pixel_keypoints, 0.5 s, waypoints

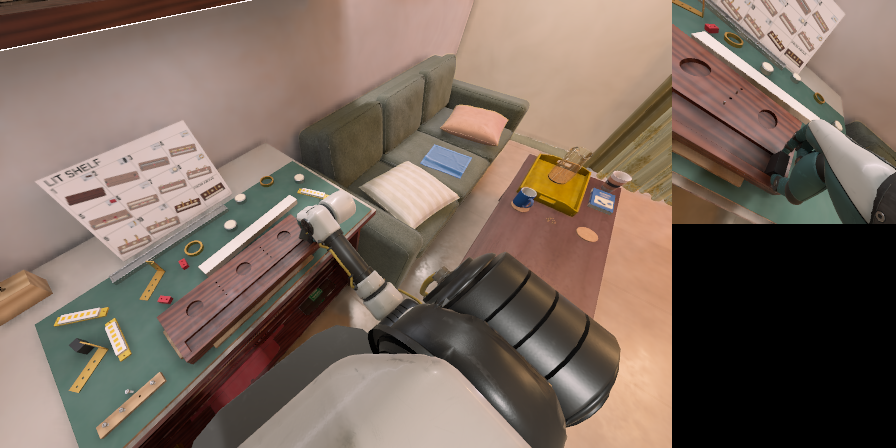R -84 36 787, 0 62 78, -75 -52 41, 16, tips 15 25 123, 15 67 125, 6 45 63, -11 43 56, -22 42 51. Base. Head -38 52. Camera 712, 0 -61 -79

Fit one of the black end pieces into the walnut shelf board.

R470478497478521496469509500t500495500i500504500m500499500r501500500l500500500 B500500500 E500500
